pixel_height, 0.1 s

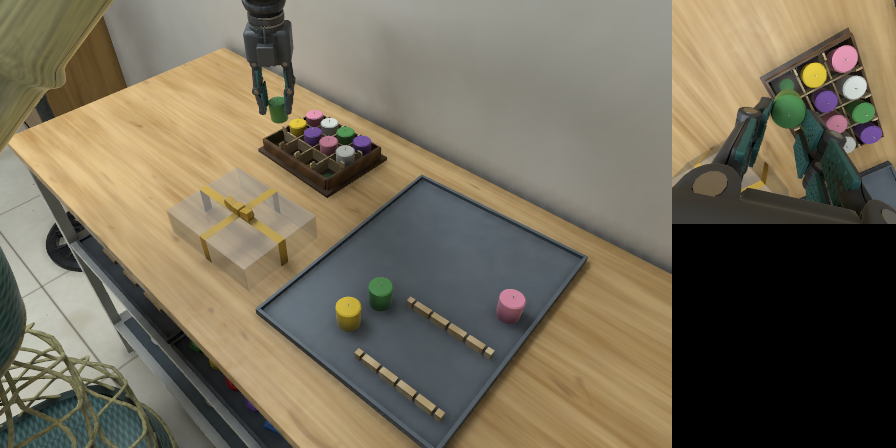R -133 534 907, 0 100 -1, 100 0 -2, 36. Base. Camera 675, -2 69 72, 100 3 0

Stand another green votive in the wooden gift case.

R276106120501500500490 B500500500
